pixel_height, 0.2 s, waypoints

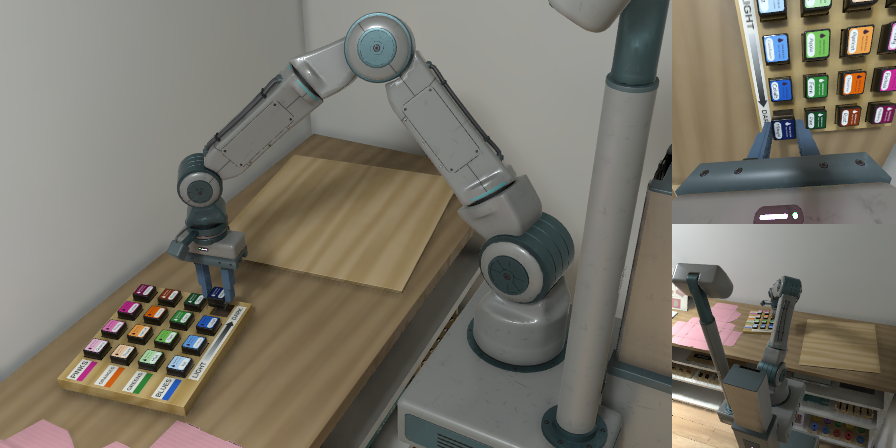R -247 811 1065, 0 100 0, -95 0 32, 32. Base. Camera 877, -3 54 84, 100 5 0

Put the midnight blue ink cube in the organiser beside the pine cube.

R218293060500500500488 B500500500
